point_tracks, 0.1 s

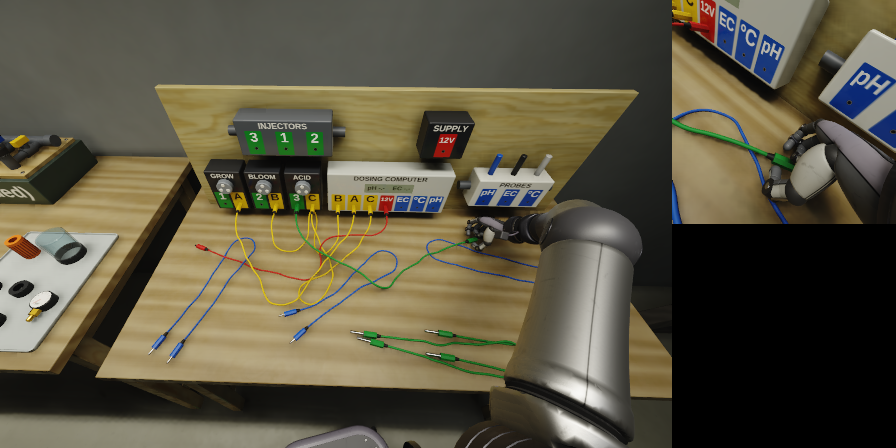R 376 48 760, -37 64 67, -7 -74 67, 15, tips 14 20 91, 14 59 91, 5 36 63, -9 34 55. Base. Head -12 48. Camera 603, 0 -67 -74
0: (501.8, 211.5, 0.680)
1: (471.0, 245.0, 0.749)
2: (466.0, 235.3, 0.772)
3: (0.014, 0.020, 0.091)
4: (0.014, 0.059, 0.091)
5: (0.005, 0.036, 0.063)
6: (-0.009, 0.034, 0.055)
base: (0.000, 0.000, 0.000)
head: (-0.209, 0.836)

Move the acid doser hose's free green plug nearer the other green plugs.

0: (501.2, 212.9, 0.682)
1: (470.4, 245.9, 0.752)
2: (465.5, 236.3, 0.775)
4: (0.014, 0.059, 0.092)
6: (-0.009, 0.034, 0.054)
